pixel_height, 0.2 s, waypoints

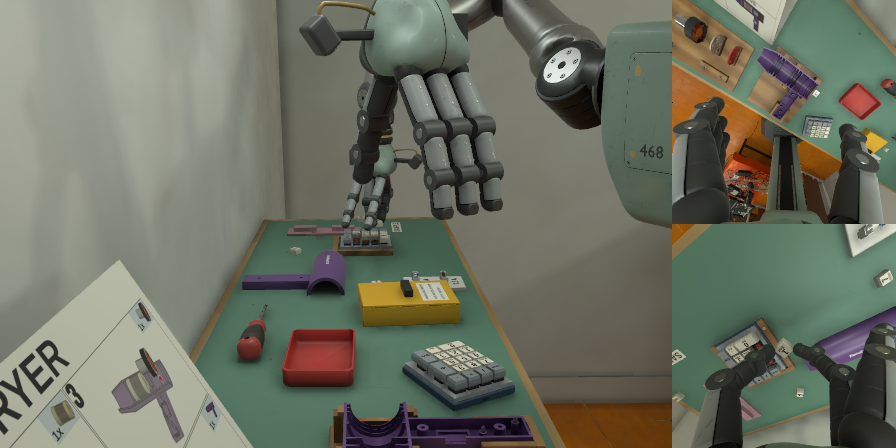R 75 319 1296, -1 100 -1, -45 -1 -89, 20, tips 0 -19 145, 23 97 134, 0 18 146, -23 97 134. L 59 104 550, 0 100 0, -48 0 88, 126, tips 0 76 145, 23 -74 147, 0 -74 147, -23 -74 147. Base. Camera 407, -1 25 97, 100 2 0

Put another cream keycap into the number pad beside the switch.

R374215080500524500496t500501500i500503497m500498499r500502498 L408178303 B500500500
